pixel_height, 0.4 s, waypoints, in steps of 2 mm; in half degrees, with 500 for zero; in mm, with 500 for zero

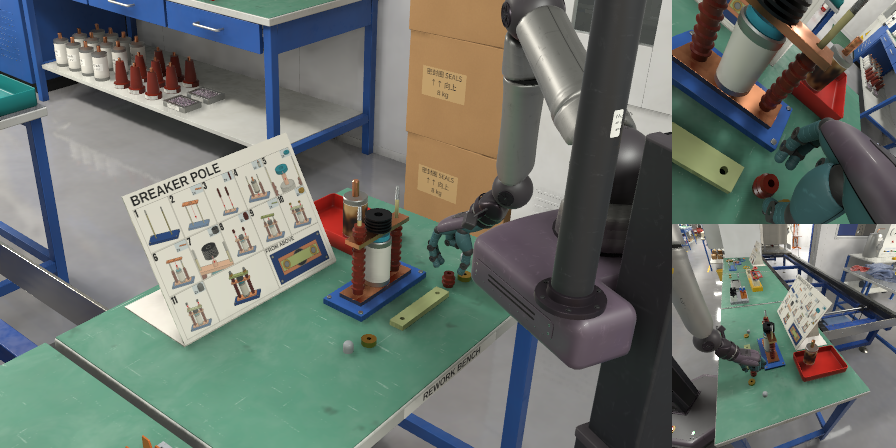R 244 905 1480, 0 100 0, -76 0 65, 39, tips 15 20 124, 24 74 125, 6 74 125, -10 40 66, -22 39 59. Camera 1756, 0 48 88, 100 -1 0

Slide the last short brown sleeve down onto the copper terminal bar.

R448273414500500500494t500505500i500496500m500495500r500500500l500500500
